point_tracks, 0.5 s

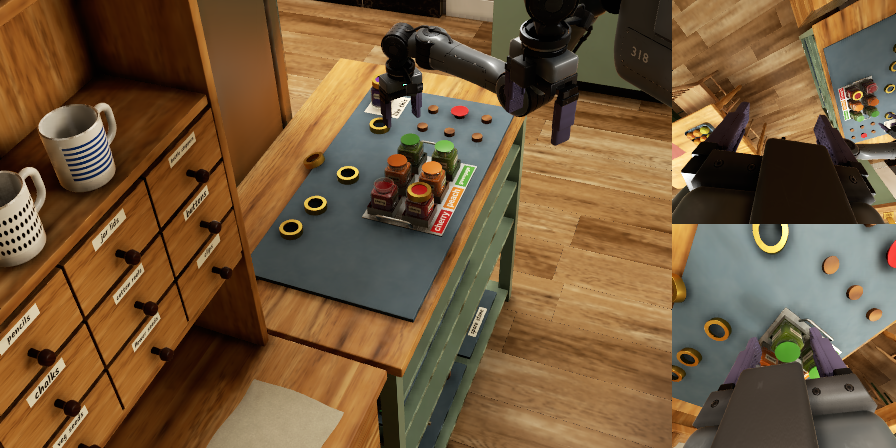R 162 -267 2051, 8 73 68, 90 -34 26, 70. L 303 -159 1253, 8 74 67, -51 -55 66, 94. Base. Camera 1333, -8 -74 -67
0: (399.5, 73.6, 1.970)
1: (384.4, 120.6, 2.039)
2: (416.7, 109.5, 2.063)
10: (542.8, 47.6, 1.172)
11: (511.5, 100.4, 1.291)
12: (561.9, 135.6, 1.215)
base: (0.000, 0.000, 0.000)

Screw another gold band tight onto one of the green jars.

0: (376.3, 30.6, 2.018)
1: (372.9, 82.6, 2.068)
2: (384.2, 63.6, 2.129)
10: (542.5, 47.4, 1.172)
11: (511.3, 100.2, 1.291)
12: (561.7, 135.3, 1.215)
